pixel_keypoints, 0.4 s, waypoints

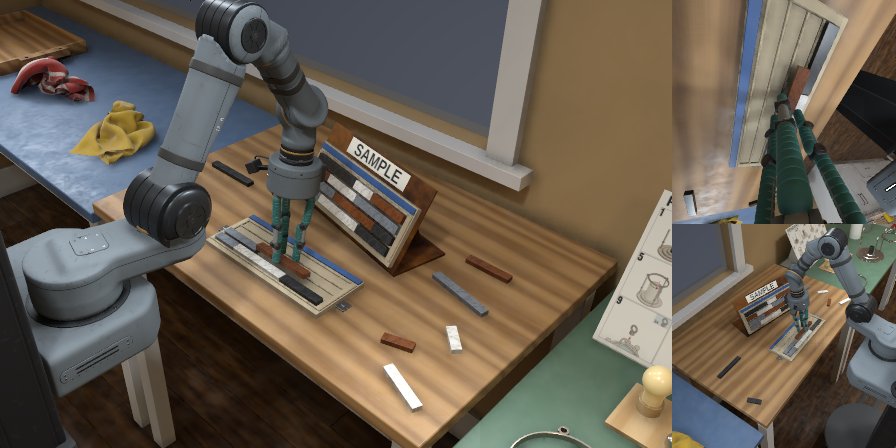R -100 57 1378, -13 88 45, 28 47 -84, 29. Base. Camera 875, 1 -82 -57

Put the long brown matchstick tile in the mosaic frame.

R454464504446537502450553508
